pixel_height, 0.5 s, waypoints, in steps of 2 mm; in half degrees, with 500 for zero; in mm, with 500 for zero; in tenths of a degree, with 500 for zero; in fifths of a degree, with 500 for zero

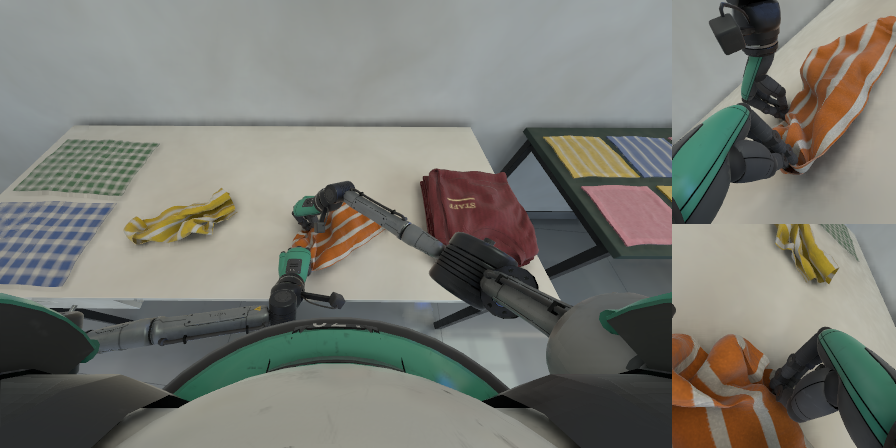R -95 627 394, -1 100 1, -95 -1 31, 0, tips 14 42 121, 21 45 124, 5 46 124, -13 47 122, -28 49 109. L -84 594 245, -1 96 29, 0 29 -96, 0, tips 10 -49 123, 21 -46 124, 6 -56 129, -13 -47 122, -27 -49 109. Base. Head 0 56. Camera 1421, 0 84 54, 100 0 0

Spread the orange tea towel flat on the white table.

R306225397500500500500t505524489i497484492m500492496r500500500l500500500 L305264413t509467482i498516491m499519490r500500500l500499500 B500500500 E500500
